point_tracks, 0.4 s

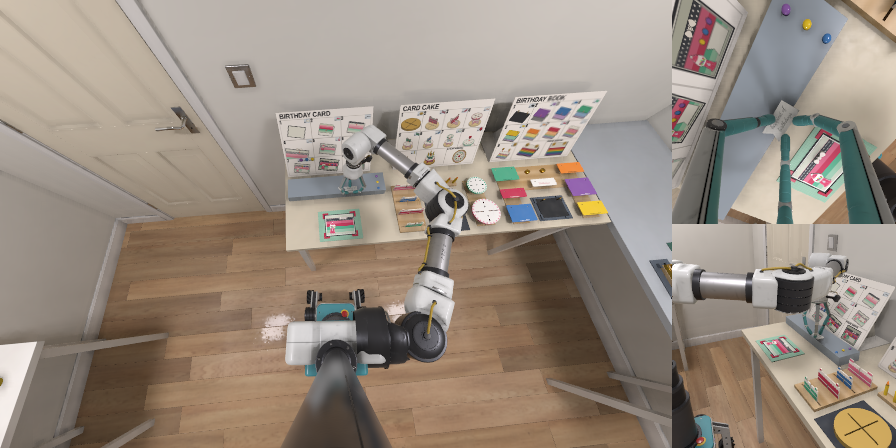R 68 -160 1046, 0 36 93, 9 93 -35, 29, tips 0 -22 199, 16 12 199, -16 12 199. Base. Camera 985, 0 -36 -93
0: (351.2, 174.3, 0.933)
1: (349.0, 184.1, 1.054)
2: (350.2, 193.3, 1.037)
3: (0.000, -0.022, 0.199)
4: (0.016, 0.012, 0.199)
5: (-0.016, 0.012, 0.199)
base: (0.000, 0.000, 0.000)

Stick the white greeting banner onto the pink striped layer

0: (351.0, 175.6, 0.930)
1: (349.0, 186.7, 1.048)
2: (349.8, 193.1, 1.036)
3: (0.000, -0.018, 0.199)
4: (0.014, 0.009, 0.198)
5: (-0.014, 0.008, 0.198)
